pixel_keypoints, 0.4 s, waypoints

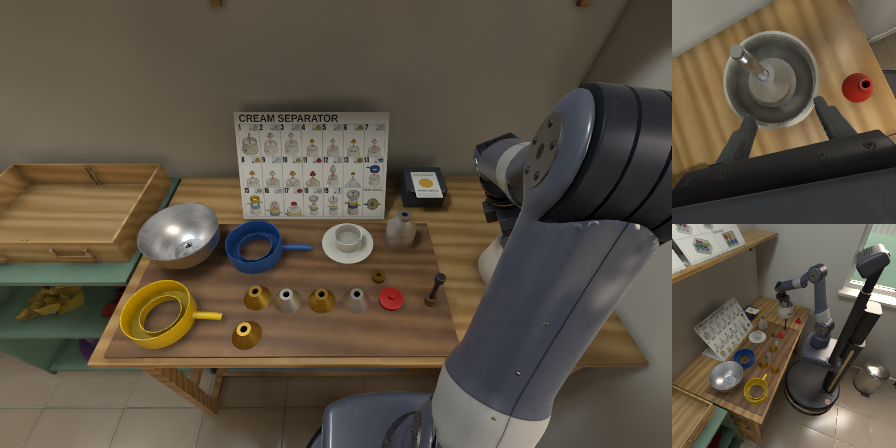R 390 27 673, 47 64 61, -15 74 -66, 74. Base. Head 0 48. Camera 680, 0 -67 -74

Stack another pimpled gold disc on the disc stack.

R621464512632507494628548509 B500500500 E500500
